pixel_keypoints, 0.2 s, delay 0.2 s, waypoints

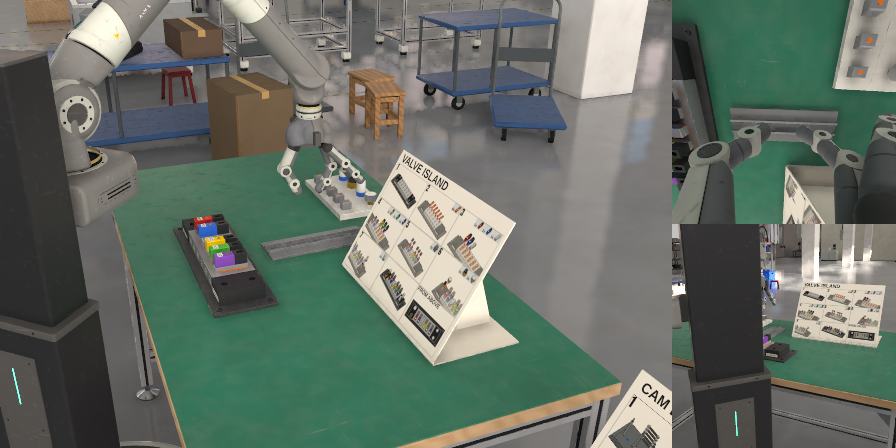R -67 -95 1793, -2 91 41, 93 -14 35, 34, tips 0 -30 176, 30 120 161, 0 27 178, -30 125 157. Base. Camera 809, 0 -91 -42

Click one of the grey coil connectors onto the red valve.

R496368544486437544507432544t500499501i500505496m500502500r500500500 B501500500
